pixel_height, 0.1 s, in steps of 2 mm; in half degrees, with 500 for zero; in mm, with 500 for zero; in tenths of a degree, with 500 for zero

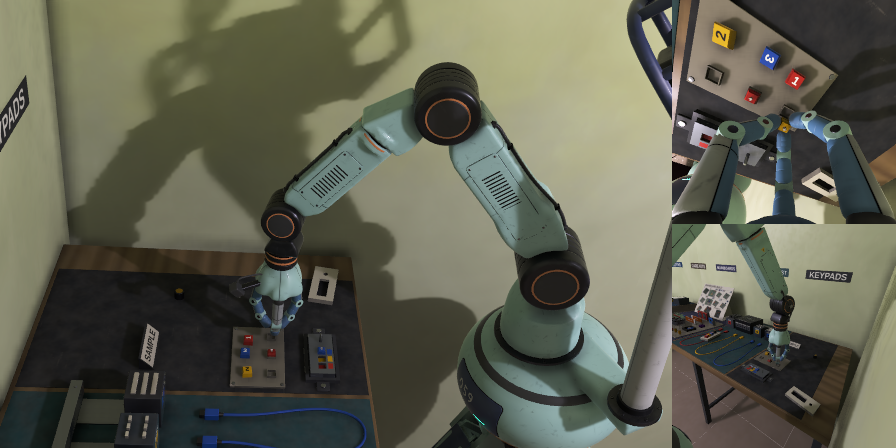R -11 990 1139, -1 100 0, -7 0 100, 14, tips 0 -13 147, 14 8 147, -13 8 147. Base. Camera 1883, 6 55 83, 99 -11 0

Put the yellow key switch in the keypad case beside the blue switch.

R288324454500500500486t500502499i496498499m503499499 B500500500
